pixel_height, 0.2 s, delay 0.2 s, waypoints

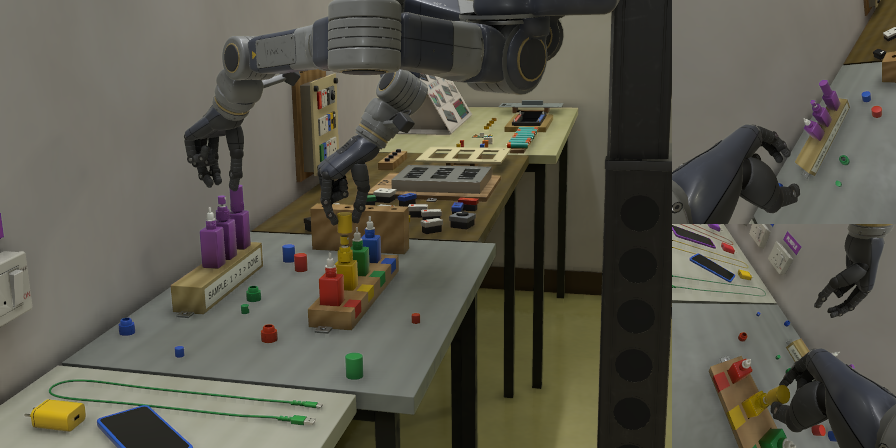R -3 416 1595, 0 100 0, -98 0 -22, 11, tips 15 29 124, 15 64 125, 7 45 63, -10 42 56, -22 42 51. L -201 335 1554, 0 100 0, 69 0 -72, 39, tips 15 -20 125, 24 -74 125, 6 -74 125, -10 -40 66, -22 -39 60. Base. Camera 576, -1 26 97, 100 4 0

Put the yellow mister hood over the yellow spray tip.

R343229136500500500489t501510497i502490497m500500500r500500500l500500500 L222179241500500500499t500500500i500500500m500501500r500500500l500500499 B500500500
